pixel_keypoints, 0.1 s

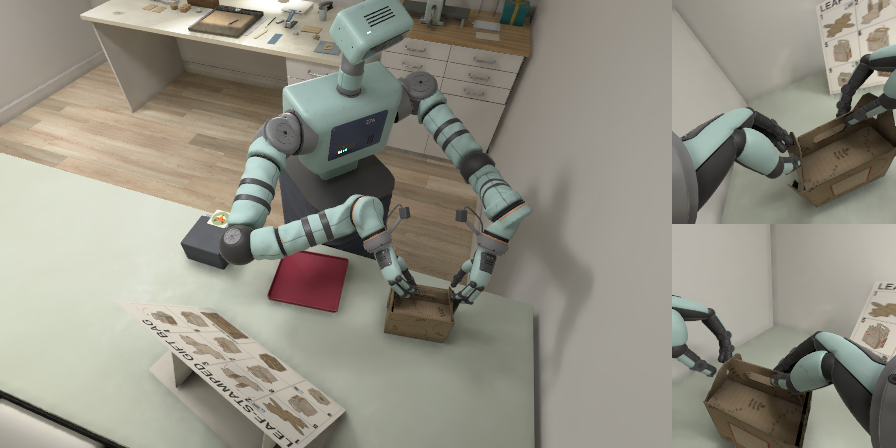R 173 142 819, 68 61 41, -17 68 -72, 0, tips 12 34 104, 16 45 105, 3 45 105. L 265 146 815, -39 58 72, 8 -76 65, 17, tips 13 -25 104, 18 -55 105, 3 -54 105. Base. Camera 872, 2 -65 -76

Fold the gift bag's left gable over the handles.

R542547499576588500576598500t500519492i501488494m501492496 L655557501617585503619610498t500501501i500496501m500500500 B500500500
